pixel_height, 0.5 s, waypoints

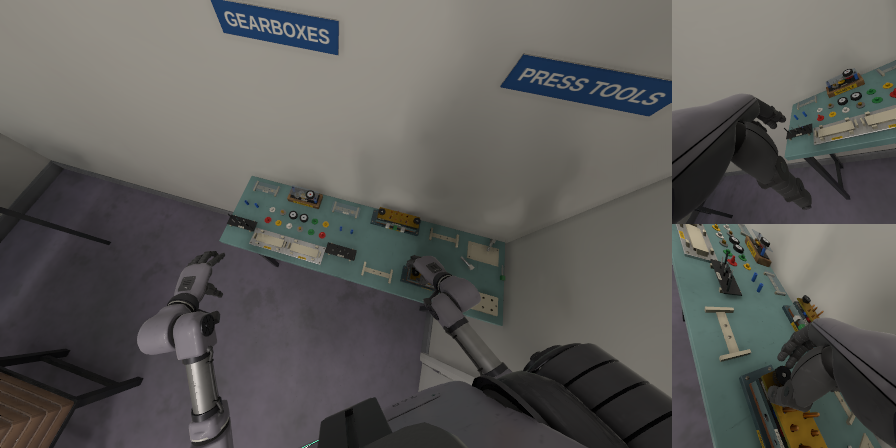R 291 852 138, -1 100 0, -37 -1 93, 37, tips 16 21 124, 23 75 125, 5 72 125, -11 40 65, -27 38 58. L -354 701 107, 1 97 23, 10 23 -97, 96, tips 15 12 123, 26 -105 124, 5 -106 125, -16 -106 122, -40 -102 103. Base. Camera 933, 0 93 36, 100 0 0

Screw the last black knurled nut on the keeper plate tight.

R414272081500500500480t499509500i499489500m500493500r500500501l500500500 L218274231 B500500500
